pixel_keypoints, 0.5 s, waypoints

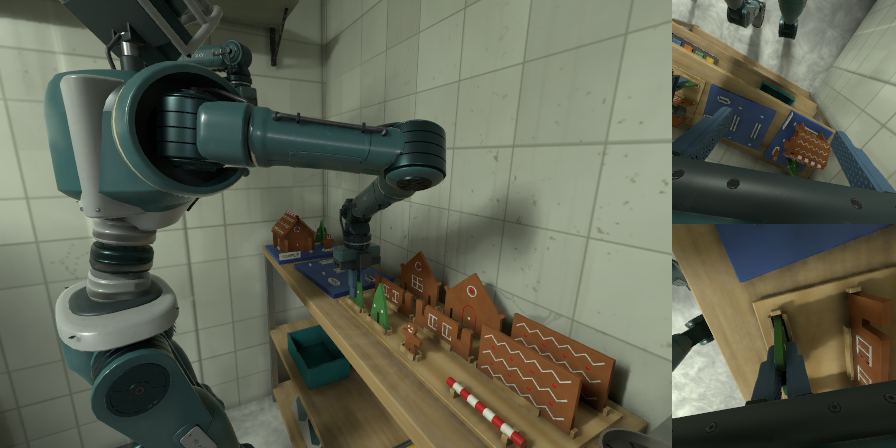R 52 172 767, 0 98 21, 91 -9 41, 7. L -267 -254 861, 0 98 22, -68 -16 72, 110. Base. Camera 385, 0 -98 -22

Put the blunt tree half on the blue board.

R515497549511562551517560548 L403300500 B500500500
